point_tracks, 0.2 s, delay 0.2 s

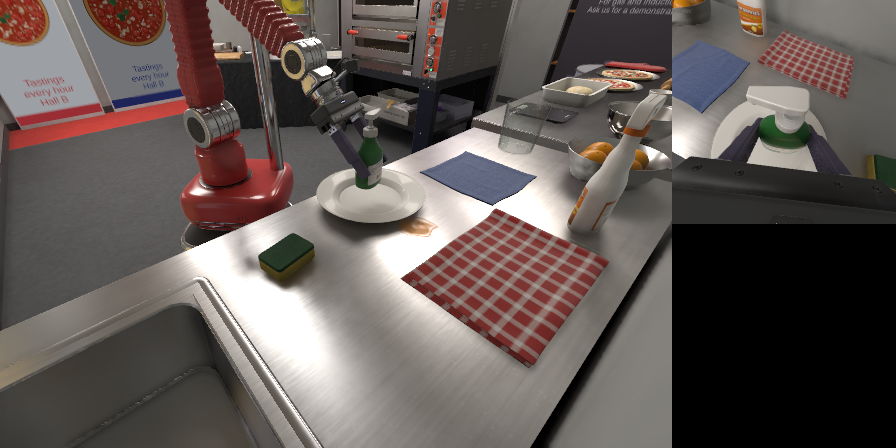R 85 -135 731, 56 81 16, -54 51 -67, 77. Camera 433, -2 -81 -59
0: (342.7, 119.2, 0.711)
1: (381.1, 156.6, 0.763)
2: (361.7, 172.7, 0.698)

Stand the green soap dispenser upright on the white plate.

0: (341.2, 125.5, 0.737)
1: (377.4, 161.7, 0.788)
2: (360.9, 176.3, 0.729)
